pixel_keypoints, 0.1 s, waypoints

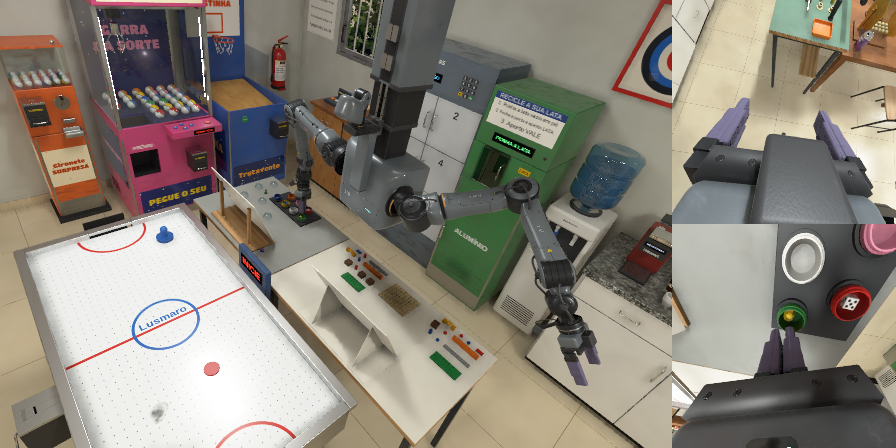R -189 -77 2142, -8 90 42, 49 -33 81, 7. L 698 405 1068, 38 92 4, -73 33 -60, 94. Base. Camera 1322, 13 -79 -60

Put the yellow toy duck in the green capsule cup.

R470450501464479502465478497 L733657501741733500755699500 B500500500
